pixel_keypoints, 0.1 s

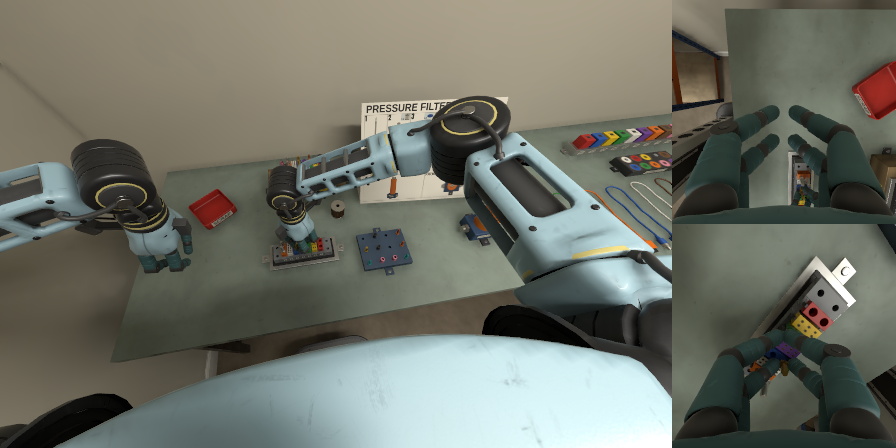R -96 49 615, 0 52 85, 77 54 -33, 0, tips 19 -7 130, 19 6 130, -19 12 131, -19 -12 131. L -320 63 448, -24 54 80, -16 -84 52, 9, tips 19 12 131, 19 -12 131, -19 -13 131, -19 12 131. Base. Head -11 58. Camera 616, 0 -52 -85

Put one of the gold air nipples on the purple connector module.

R456488488462521490467527490t500502499i500497498m500495498r500505498 L315497500342538496339553503t500499499i500500500m500500501r500500500 B500500500
